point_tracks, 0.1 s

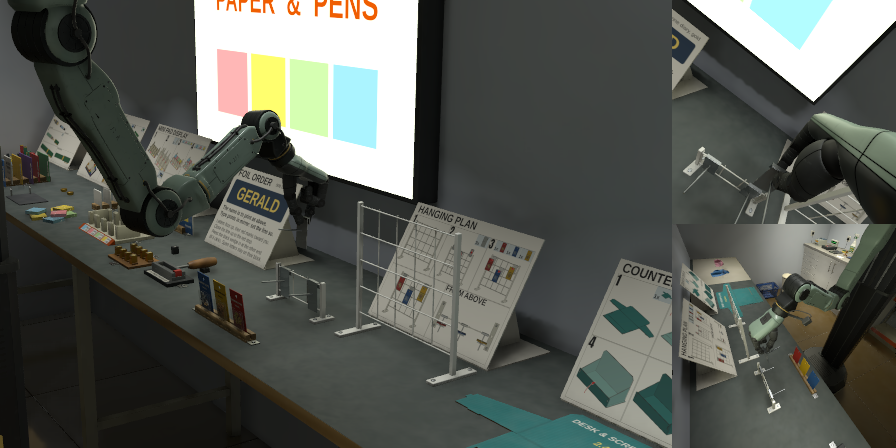R -76 -17 2273, 0 97 26, 82 -15 56, 0, tips 19 45 148, 22 67 150, 8 53 76, -13 50 68. Base. Camera 796, 1 -97 -25
0: (302.3, 165.9, 2.243)
1: (299.2, 216.3, 2.268)
2: (306.3, 215.1, 2.279)
3: (0.019, 0.045, 0.148)
4: (0.022, 0.067, 0.150)
5: (0.008, 0.053, 0.076)
6: (-0.013, 0.050, 0.068)
base: (0.000, 0.000, 0.000)

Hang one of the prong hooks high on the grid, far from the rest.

0: (308.7, 151.2, 2.205)
1: (305.2, 202.8, 2.229)
2: (312.4, 201.7, 2.240)
3: (0.020, 0.054, 0.146)
4: (0.024, 0.058, 0.147)
5: (0.008, 0.054, 0.075)
